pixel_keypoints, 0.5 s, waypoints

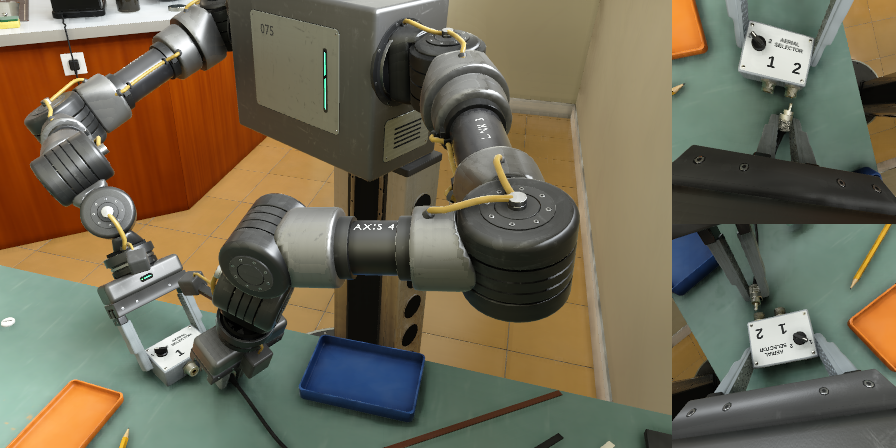R -234 175 810, 40 91 9, -70 37 -60, 80. L -146 204 768, -28 64 72, 71 -37 60, 17. Base. Camera 1397, 0 -85 -53

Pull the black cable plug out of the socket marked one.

R302570503362660497310705509 L400649509395707504379724512 B500500500
